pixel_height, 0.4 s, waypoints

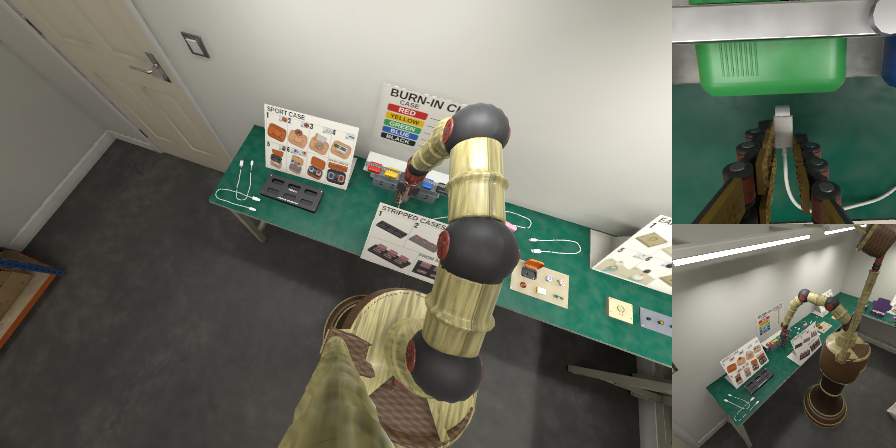R 295 1041 512, 0 100 -1, 94 0 -34, 15. Base. Camera 1093, 0 93 36, 100 0 0

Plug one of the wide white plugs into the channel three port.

R400199049501500500486 B500500500
